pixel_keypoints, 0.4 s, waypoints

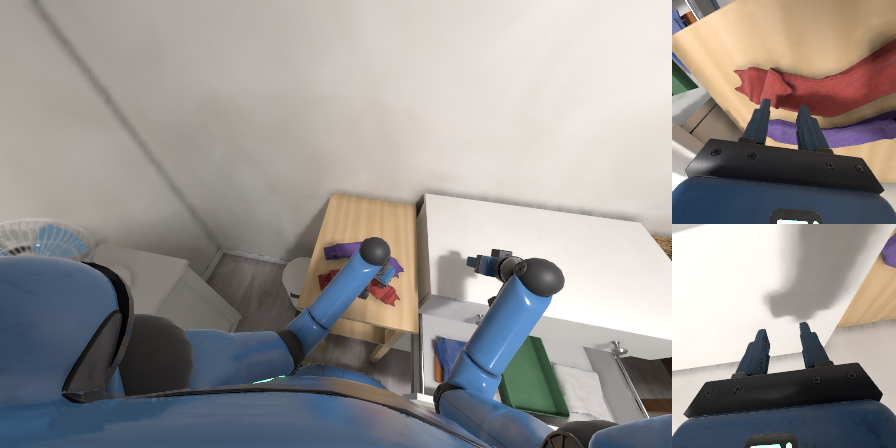R 430 117 669, 12 5 99, -98 -16 13, 44. L 139 186 742, 19 52 83, -76 -46 46, 38. Base. Head 11 52. Camera 1054, 0 -62 -78

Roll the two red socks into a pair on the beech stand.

L551576483542586484555601493 B500500500
